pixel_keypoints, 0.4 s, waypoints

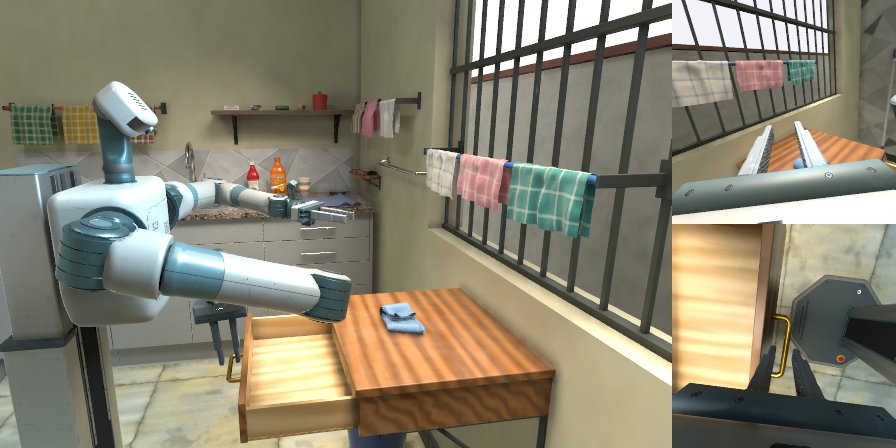R -279 351 1129, 10 97 24, -98 13 -13, 30. L 32 -20 1324, 86 15 -48, -50 20 -84, 39. Base. Camera 1372, -1 -97 -23

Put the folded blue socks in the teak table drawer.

R403585490418646495396652484 L477481500 B500500500
